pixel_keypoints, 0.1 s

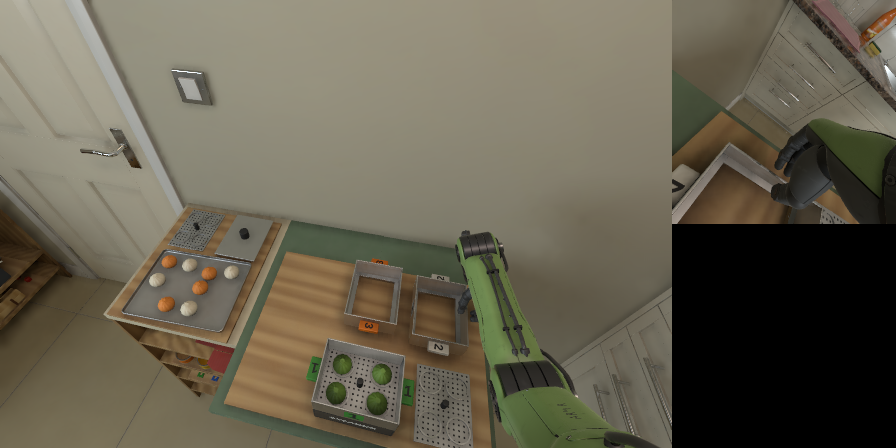R 327 218 805, -30 68 67, 92 40 2, 18, tips 15 30 125, 24 64 126, 7 63 126, -10 40 66. Base. Camera 822, 0 -67 -74

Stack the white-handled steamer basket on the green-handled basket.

R657600527620633524636643525t500500500i500500500m500500500r500500500 B500500500
